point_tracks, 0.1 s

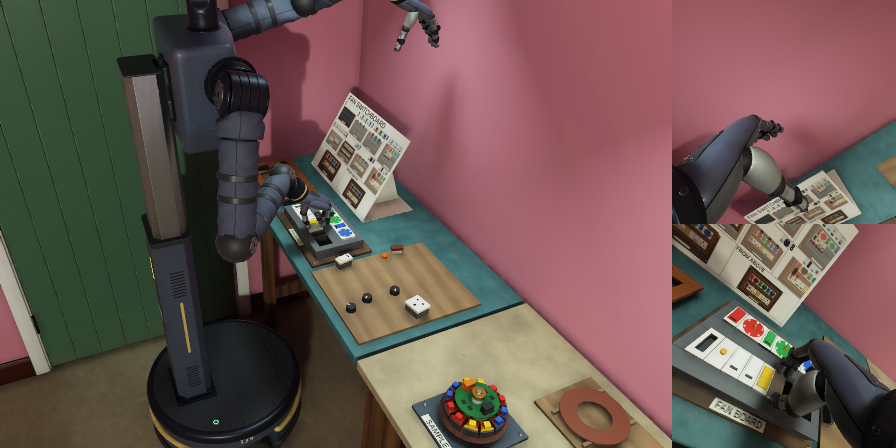R -61 -2 1735, -2 81 58, 91 -23 35, 28, tips 14 24 125, 23 66 124, 6 66 124, -10 40 66, -21 39 60. L 219 -484 1551, -3 82 57, -91 21 -35, 96, tips 15 12 123, 21 -106 124, 4 -106 125, -13 -107 122, -28 -104 102. Base. Camera 1853, 3 -82 -57
0: (314.6, 188.6, 1.665)
1: (307.4, 224.0, 1.727)
2: (322.0, 220.4, 1.743)
3: (0.014, 0.024, 0.125)
4: (0.023, 0.066, 0.124)
5: (0.006, 0.066, 0.124)
6: (-0.010, 0.040, 0.066)
7: (-0.021, 0.039, 0.060)
10: (421.1, -2.3, 1.482)
11: (397.3, 46.3, 1.530)
12: (434.3, 41.9, 1.571)
13: (0.015, 0.012, 0.123)
14: (0.021, -0.106, 0.124)
15: (0.004, -0.106, 0.125)
16: (-0.013, -0.107, 0.122)
17: (-0.028, -0.104, 0.102)
base: (0.000, 0.000, 0.000)

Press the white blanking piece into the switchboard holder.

0: (314.5, 190.1, 1.668)
1: (303.5, 226.4, 1.724)
2: (324.6, 221.4, 1.749)
3: (0.017, 0.014, 0.125)
4: (0.024, 0.084, 0.125)
5: (0.007, 0.084, 0.126)
10: (421.9, -2.1, 1.484)
11: (398.0, 46.3, 1.532)
12: (434.9, 42.0, 1.573)
